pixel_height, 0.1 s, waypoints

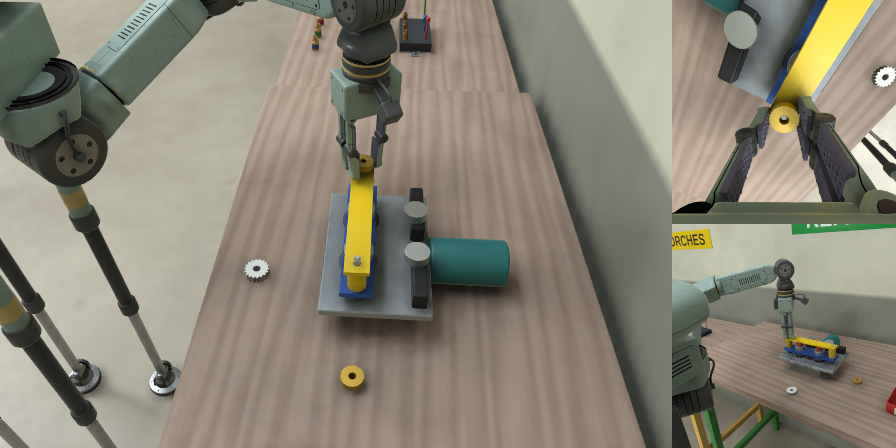R 35 517 654, 0 100 0, -92 0 -40, 30. Base. Camera 670, -1 71 71, 100 1 0

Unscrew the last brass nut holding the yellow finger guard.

R362157154499420500499 B500499500
